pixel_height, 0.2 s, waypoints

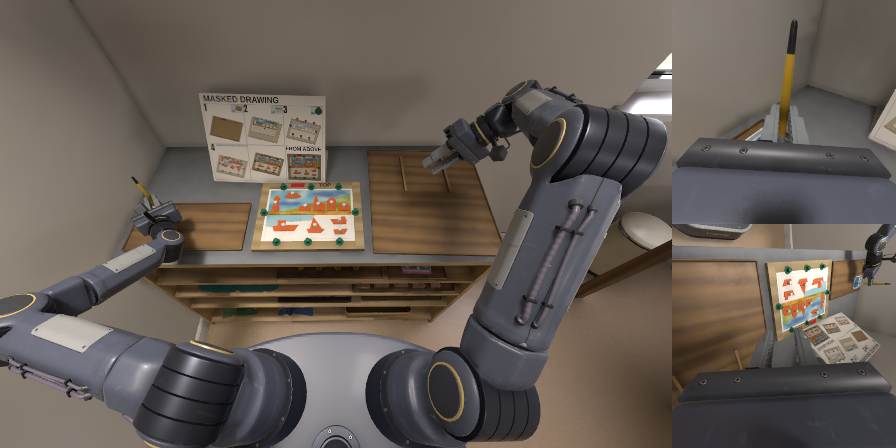R 246 496 515, -64 77 -1, -77 -64 0, 28. L -580 666 539, -58 11 81, 81 1 58, 12. Base. Head 0 56. Camera 767, 0 83 56, 100 0 0

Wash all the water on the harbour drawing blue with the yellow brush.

R431165271 L144202099500500499488 B500500500 E500500
